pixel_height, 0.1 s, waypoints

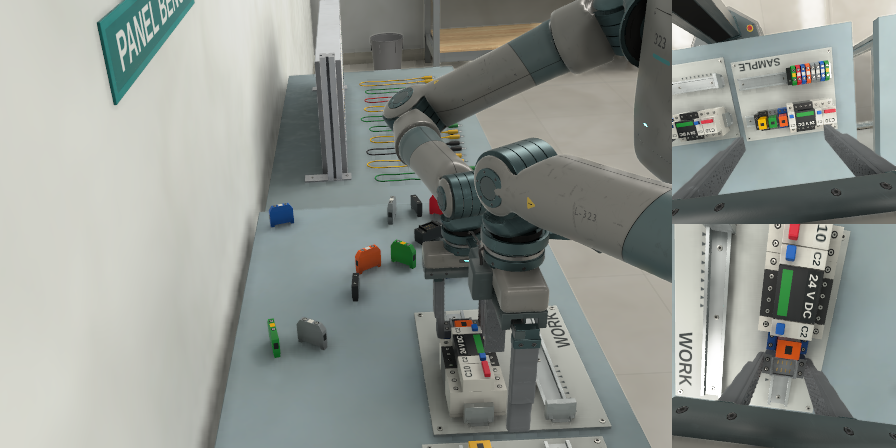R 169 791 1071, 0 100 0, -100 0 0, 61. L 163 587 693, 0 100 0, 0 0 -100, 128. Base. Camera 834, -3 47 88, 100 6 0

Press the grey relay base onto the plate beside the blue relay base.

R460339019500499500490 L505377247500500500500 B500500500
